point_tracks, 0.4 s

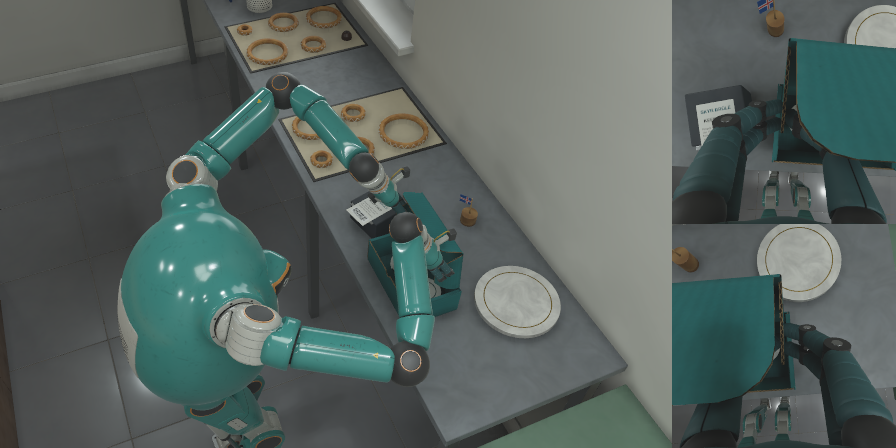R 266 113 1713, 47 44 76, 35 70 -62, 0, tips 0 -9 144, 12 6 146, -12 6 145. L 176 -39 1847, 46 42 78, 40 69 -60, 0, tips 0 7 145, 12 -8 145, -12 -8 146. Base. Camera 1548, 1 -66 -75
0: (424.1, 248.5, 1.621)
1: (440.4, 265.5, 1.719)
2: (444.0, 271.5, 1.706)
3: (0.000, -0.009, 0.144)
4: (0.012, 0.006, 0.146)
5: (-0.012, 0.006, 0.145)
10: (382.5, 188.1, 1.753)
11: (402.5, 211.1, 1.841)
12: (399.0, 206.0, 1.853)
13: (0.000, 0.007, 0.145)
14: (0.012, -0.008, 0.145)
15: (-0.012, -0.008, 0.146)
base: (0.000, 0.000, 0.000)

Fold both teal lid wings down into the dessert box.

0: (394.4, 264.9, 1.665)
1: (427.1, 274.5, 1.741)
2: (429.4, 280.8, 1.728)
3: (0.000, 0.003, 0.138)
4: (0.012, -0.007, 0.141)
5: (-0.012, -0.003, 0.141)
10: (362.9, 217.4, 1.771)
11: (392.8, 224.4, 1.856)
12: (388.4, 219.8, 1.867)
13: (0.000, -0.008, 0.138)
14: (0.012, 0.001, 0.142)
15: (-0.012, 0.006, 0.140)
